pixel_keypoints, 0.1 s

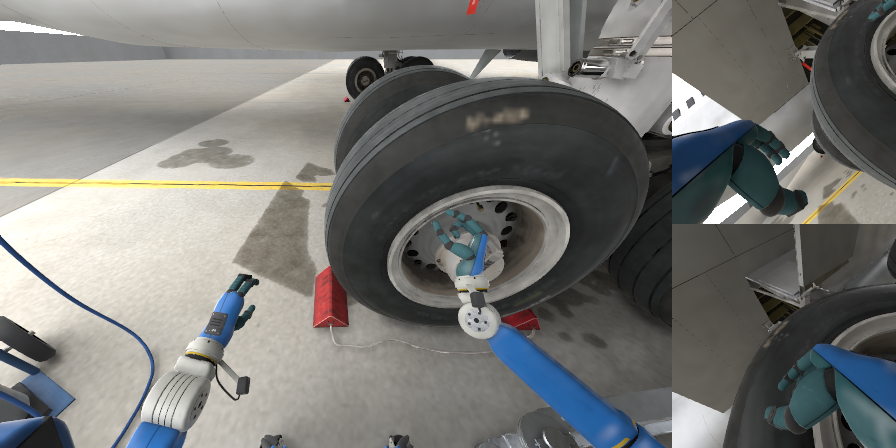R 256 -10 528, -63 -71 32, 76 -64 10, 16, tips 15 25 124, 15 68 125, 6 44 74. L -207 177 551, 13 -3 99, -9 100 4, 49, tips 15 -15 124, 21 -79 125, 4 -80 125. Base. Head 0 37. Camera 1057, 0 -80 -60

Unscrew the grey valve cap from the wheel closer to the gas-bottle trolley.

R658545535619487545629479545t500500500i500500500m500500500 L385638500415628500417583499t500500500i500500500m500500500 B500500500
